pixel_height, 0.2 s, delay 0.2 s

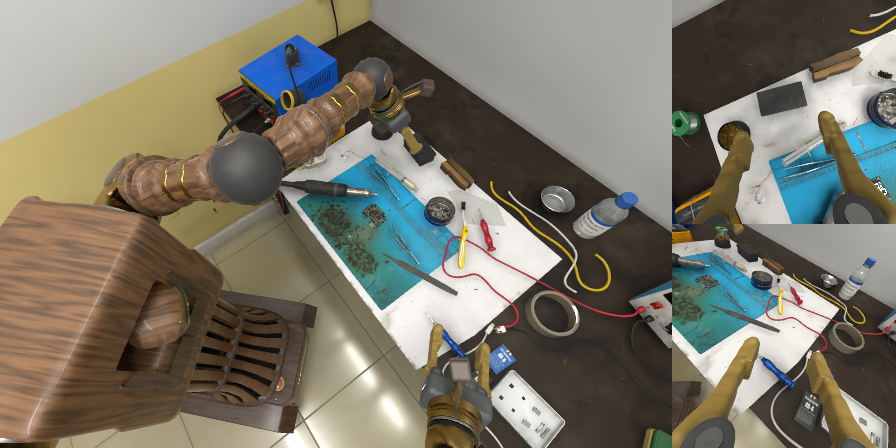R 168 569 57, 34 53 77, 91 0 -41, 60. L 123 568 526, 41 89 20, 45 0 -89, 81. Camera 672, -6 89 46, 100 7 0

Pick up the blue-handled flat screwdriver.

R453345075 L402141076
